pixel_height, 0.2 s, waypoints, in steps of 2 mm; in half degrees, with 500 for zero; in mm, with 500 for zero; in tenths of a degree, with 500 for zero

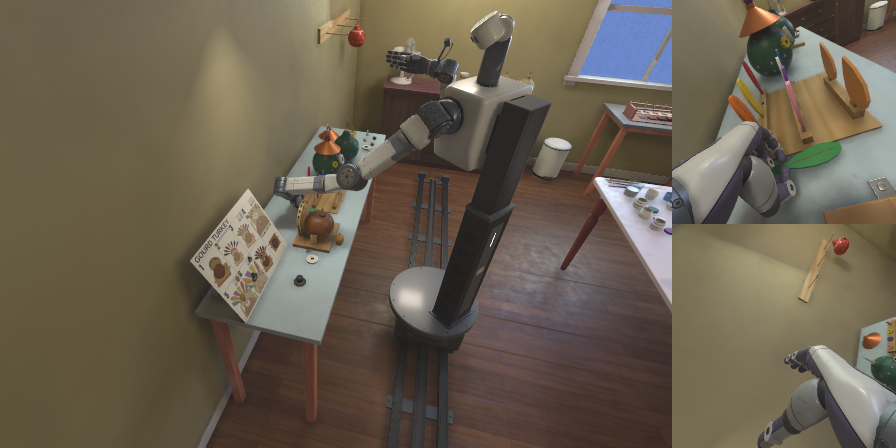R 254 375 1577, -97 -16 -19, -21 11 97, 96, tips 15 -12 123, 21 106 124, 4 106 125, -13 107 122, -28 104 102. L -119 1001 1353, 26 96 -2, -7 0 -100, 0, tips 18 -35 106, 19 -56 108, 7 -44 68, -10 -40 61, -21 -40 55. Base. Camera 1708, 2 63 78, 100 -4 0

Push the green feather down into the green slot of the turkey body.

R394055667 L302207358500500500499t500498499i500502499m500500499r500499499l501500500 B500500500
